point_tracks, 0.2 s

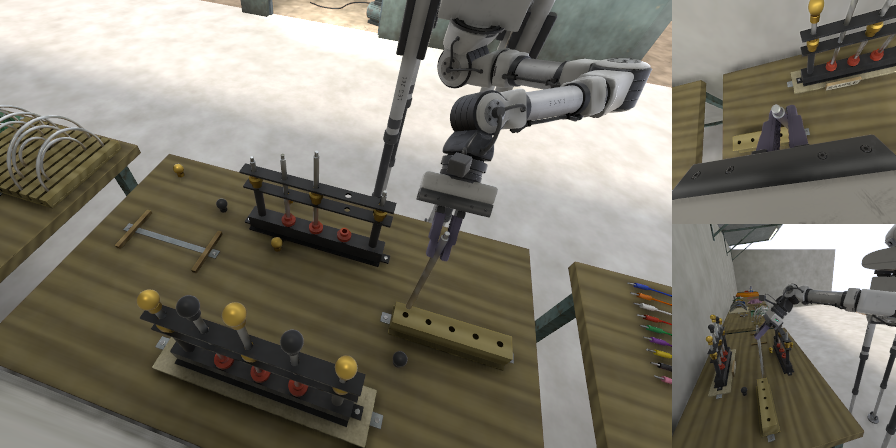R 168 45 542, -24 96 12, -96 -26 14, 12. Base. Camera 1556, 5 -62 -78
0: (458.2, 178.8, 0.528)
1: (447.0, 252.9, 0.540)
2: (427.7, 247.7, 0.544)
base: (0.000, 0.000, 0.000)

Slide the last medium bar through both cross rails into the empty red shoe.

0: (465.4, 153.1, 0.518)
1: (448.3, 227.9, 0.532)
2: (435.9, 224.3, 0.535)
